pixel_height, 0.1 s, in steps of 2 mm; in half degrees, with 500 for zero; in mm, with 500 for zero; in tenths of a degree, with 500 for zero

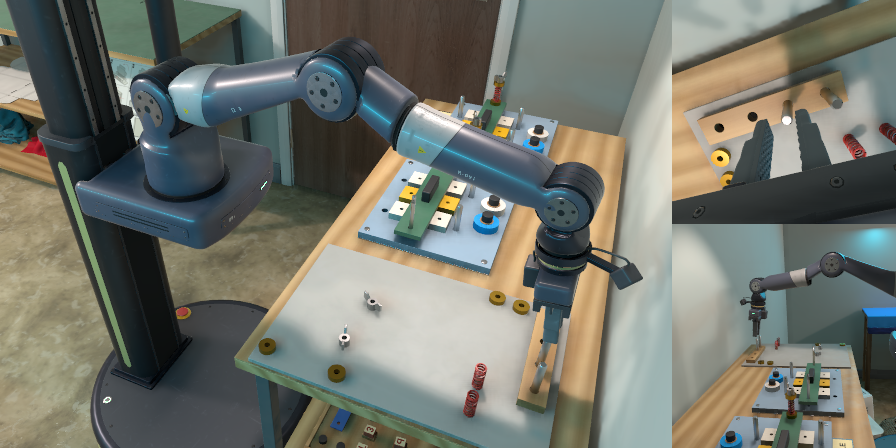R 319 641 576, 13 99 -6, -45 0 -89, 24. Base. Camera 1531, 0 62 79, 100 -1 0

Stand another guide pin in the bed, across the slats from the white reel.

R549336434 B500500500
